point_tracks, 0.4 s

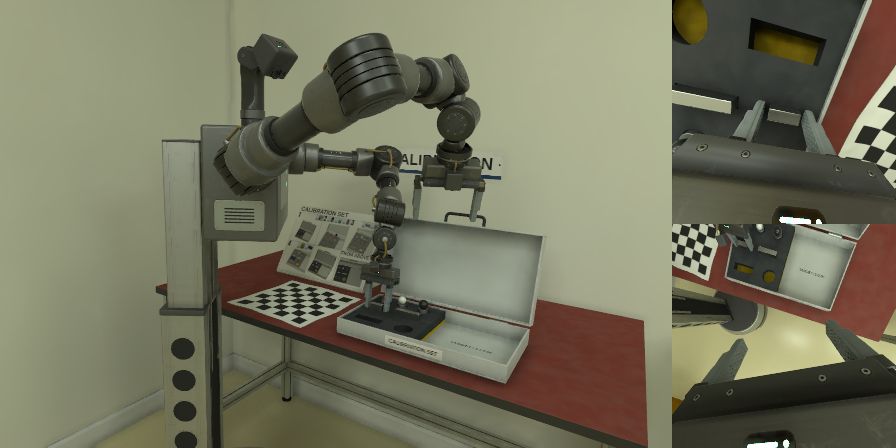R 233 -22 973, -1 86 51, 100 4 -5, 110. L 125 247 1379, -9 99 10, -84 -13 53, 53. Base. Camera 553, 3 -98 -19
0: (451.4, 160.9, 0.912)
1: (412.9, 211.7, 0.976)
2: (474.1, 214.3, 0.969)
10: (380.1, 265.5, 1.367)
11: (365.8, 301.6, 1.398)
12: (386.9, 307.0, 1.359)
base: (0.000, 0.000, 0.000)

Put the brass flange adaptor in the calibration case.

0: (451.4, 160.8, 0.912)
1: (412.9, 211.6, 0.976)
2: (474.1, 214.2, 0.969)
10: (384.2, 244.7, 1.363)
11: (366.6, 280.5, 1.402)
12: (394.6, 286.9, 1.351)
